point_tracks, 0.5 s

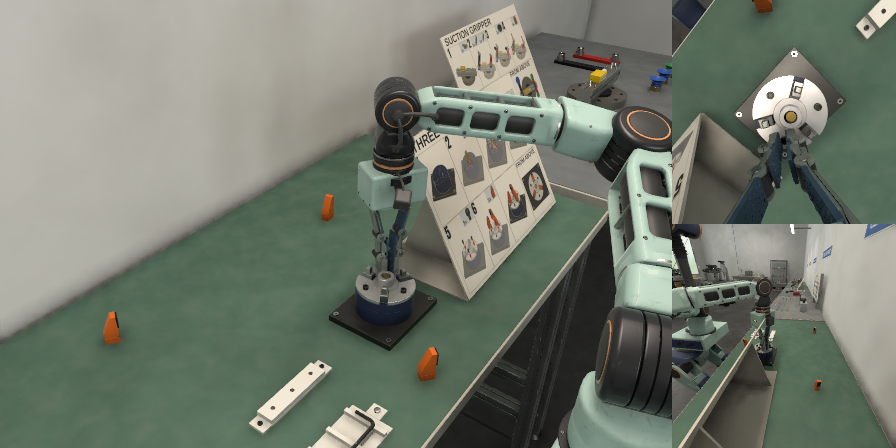R 88 62 1087, 0 85 53, -93 19 -31, 8. Base. Camera 1573, 0 -84 -54
0: (390.1, 198.4, 1.023)
1: (394.0, 257.9, 1.091)
2: (379.0, 261.3, 1.082)
base: (0.000, 0.000, 0.000)

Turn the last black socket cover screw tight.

0: (390.5, 198.2, 1.023)
1: (391.7, 261.6, 1.082)
2: (381.7, 257.2, 1.092)
